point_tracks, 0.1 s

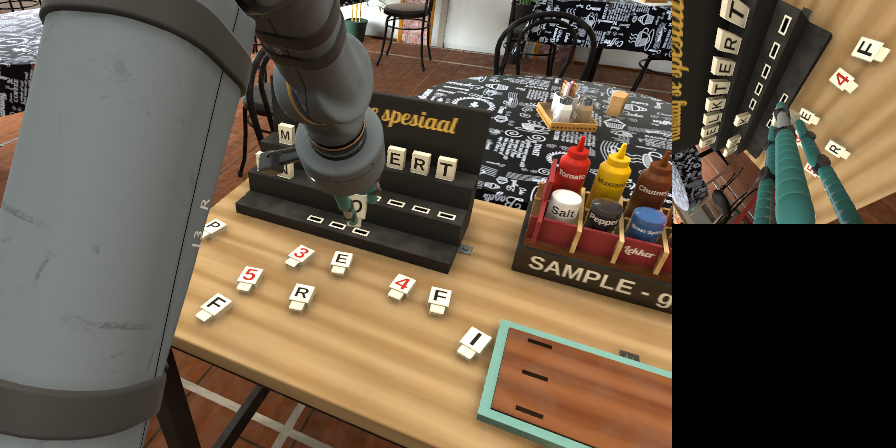R 29 -33 713, 14 33 93, 74 59 -32, 35. Base. Camera 511, 1 -81 -58
0: (345.4, 165.5, 0.601)
1: (340.9, 190.8, 0.722)
2: (368.6, 212.1, 0.704)
base: (0.000, 0.000, 0.000)

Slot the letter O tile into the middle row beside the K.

0: (327.4, 160.4, 0.630)
1: (333.6, 169.6, 0.752)
2: (355.2, 188.3, 0.741)
